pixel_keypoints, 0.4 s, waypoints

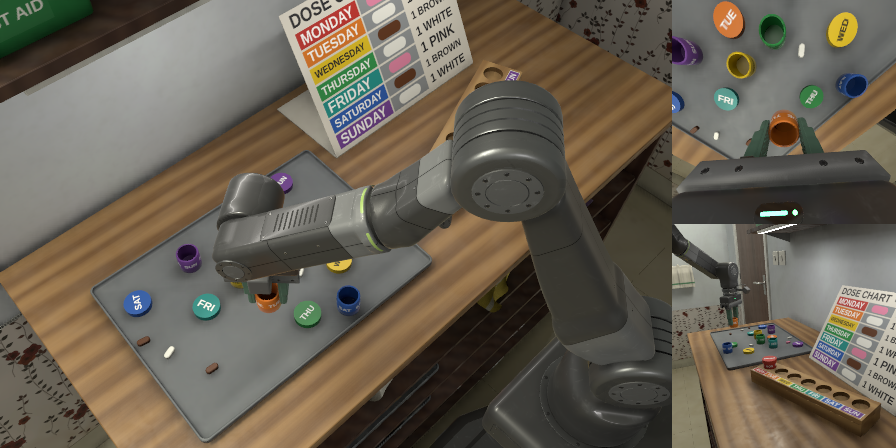R -107 111 1043, 1 59 81, 100 2 -3, 38. Base. Camera 1856, -2 -58 -81

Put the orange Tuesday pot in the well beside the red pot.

R498446562484510559513516555 B500500500
